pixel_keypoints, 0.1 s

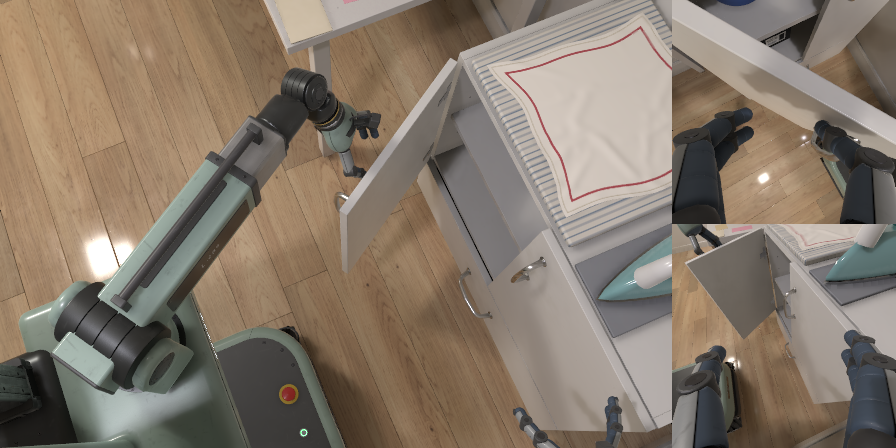R 369 301 1119, -6 -61 79, 100 -6 3, 126, tips 0 -75 146, 12 74 147, -12 74 147. L 56 -137 1352, 44 34 83, -15 94 -31, 68, tips 0 43 146, 12 -42 147, -12 -42 147. Camera 2022, -2 -28 -96

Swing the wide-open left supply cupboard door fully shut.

R755870500 L523378493551448492549381496t500500500i500500500m500500500
